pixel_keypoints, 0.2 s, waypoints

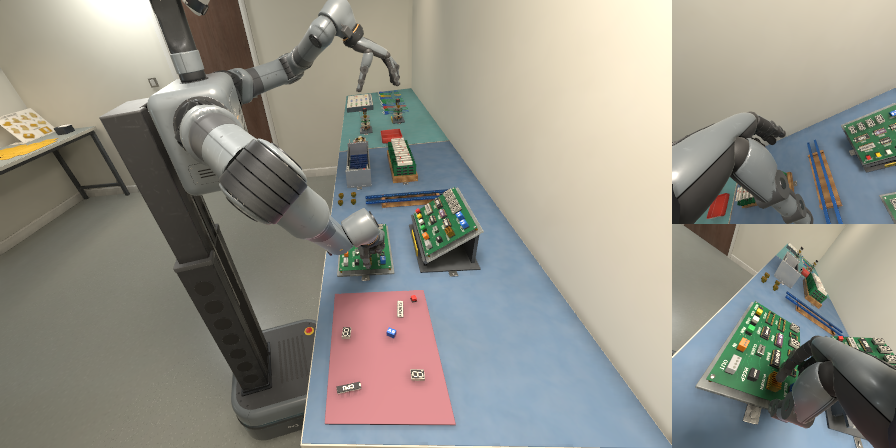R 100 103 910, 13 81 57, 30 -58 76, 14, tips 17 24 124, 25 64 123, 6 44 75, -13 40 66. L 129 -431 942, 13 82 56, -97 22 -11, 96, tips 17 13 122, 29 -106 123, 6 -107 125, -18 -107 121. Base. Camera 1509, -12 -82 -56

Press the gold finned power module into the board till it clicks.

R530508508531564503535550510t499499500i500505502m500500499r500500499 L540224500524295500559286500 B500500500
